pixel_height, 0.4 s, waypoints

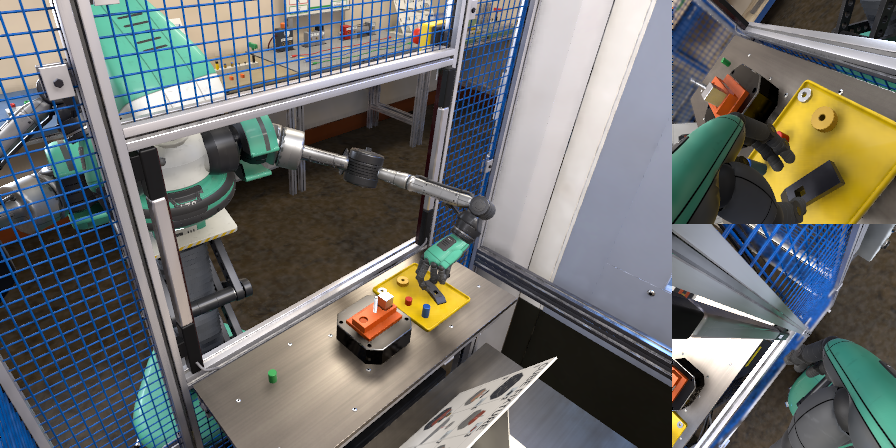R -345 443 757, 76 58 30, -29 72 -63, 96, tips 15 -12 123, 21 106 124, 4 106 125, -13 107 122, -28 104 102. L 261 776 890, 3 100 -9, 92 1 39, 34, tips 15 -22 124, 24 -71 125, 7 -71 125, -10 -40 66, -21 -39 59. Base. Camera 821, 1 56 83, 100 -2 0

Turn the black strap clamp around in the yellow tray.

R147189378 L433289016502504499501t501500500i500499500r500500500l501500499 B500500500
